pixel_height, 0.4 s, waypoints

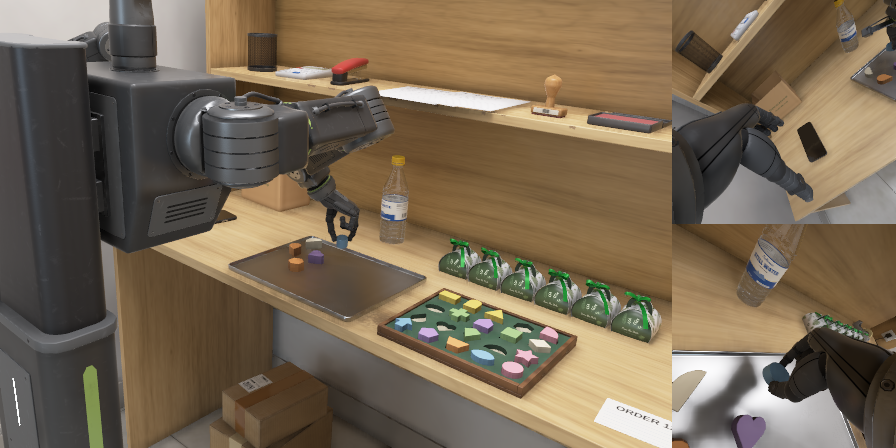R 39 492 1323, 0 100 0, 99 0 15, 12, tips 12 22 105, 13 56 105, 5 36 56, -8 34 51, -18 33 46. L -392 272 1425, 0 100 0, -66 0 -75, 81, tips 13 10 103, 18 -89 104, 3 -90 105, -11 -90 102, -24 -88 86. Base. Camera 552, 2 33 94, 100 -5 0

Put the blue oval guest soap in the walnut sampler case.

R380251070499454500488t501508498i501492498m500501499r500501498l500500499 L158121281500500500500 B500500500
